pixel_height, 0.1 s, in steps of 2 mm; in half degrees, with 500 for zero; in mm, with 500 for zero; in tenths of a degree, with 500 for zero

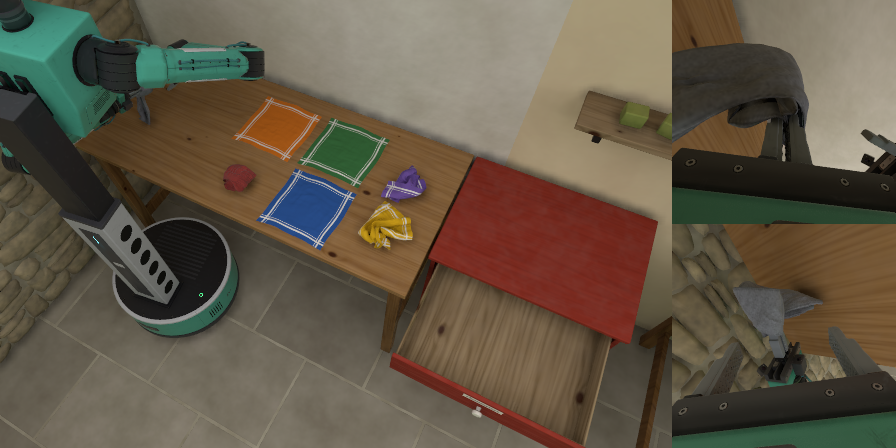R -735 1326 1507, -62 75 25, 52 62 -58, 95. L -858 1406 1530, 60 13 79, 32 -94 -9, 4. Base. Camera 2385, -3 85 52, 100 4 0

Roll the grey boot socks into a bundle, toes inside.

R161075530 L139088488501501505496 B500500500
